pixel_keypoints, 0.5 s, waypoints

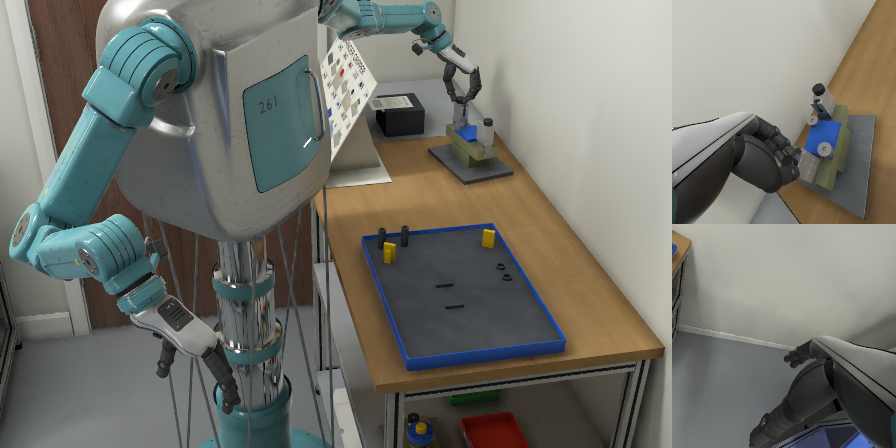R -188 217 1176, 1 85 52, 86 26 -44, 96, tips 15 -12 123, 21 106 124, 4 106 125. L 316 -323 2222, 1 85 52, -97 -12 20, 13, tips 16 -33 123, 24 -60 124, 7 -63 125. Base. Camera 1888, -1 -85 -52

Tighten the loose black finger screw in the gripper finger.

R352632500 L625242500615310497630309502t500502500i500498500m500497500
